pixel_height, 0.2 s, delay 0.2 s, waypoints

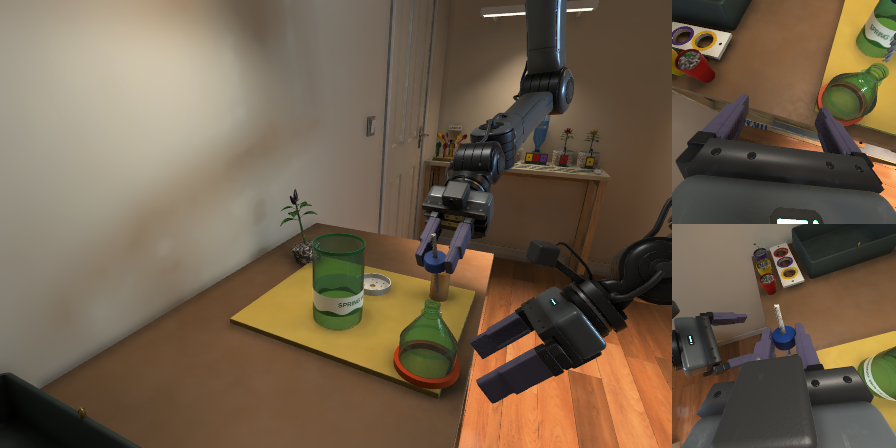R 147 222 494, -47 53 -71, -83 1 56, 31. L 195 318 388, -74 67 8, 27 18 94, 94. Base. Camera 443, 0 33 94, 100 -2 0

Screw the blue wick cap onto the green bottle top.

R434261213499501503470 L487363125 B500500500
